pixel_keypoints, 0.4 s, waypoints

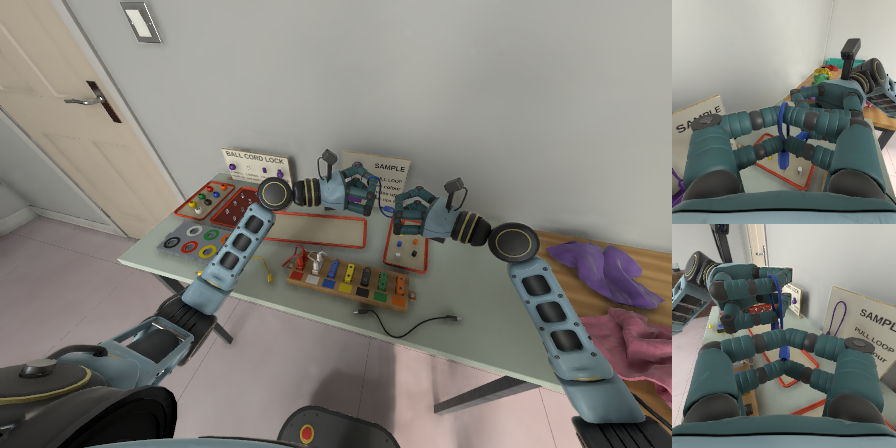R 123 -43 495, -79 -33 52, 61 -55 57, 0, tips 19 -3 109, 19 6 111, -19 5 110, -19 -6 110. L 96 -80 489, 98 -10 15, 17 70 -69, 0, tips 19 4 107, 19 -5 108, -19 -7 110, -19 7 110. Base. Camera 513, 0 -70 -71

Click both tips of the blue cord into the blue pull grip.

R598515568544486541548478540t500514487i500480478m500481479r500519479 L495443473552441473549433474t500489491i500517484m500520480r500480480 B500500500
